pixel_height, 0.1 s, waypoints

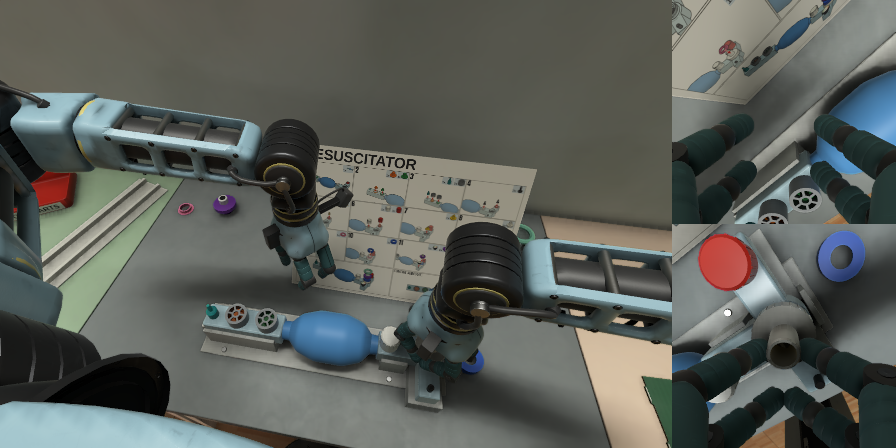R 133 478 158, 0 100 0, 73 0 -68, 16, tips 18 -16 131, 19 16 131, -19 7 128, -19 -7 128. L -53 454 287, 0 100 0, 58 0 -82, 38, tips 18 27 131, 19 -27 131, -19 -27 131, -19 27 131. Base. Camera 586, 0 77 64, 100 0 0

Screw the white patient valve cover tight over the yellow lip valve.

R424345108500546500485t500507498i500489496m500498499r500501500 L303264131500500500501t500500500i500500500m500500500r500500500 B500500501
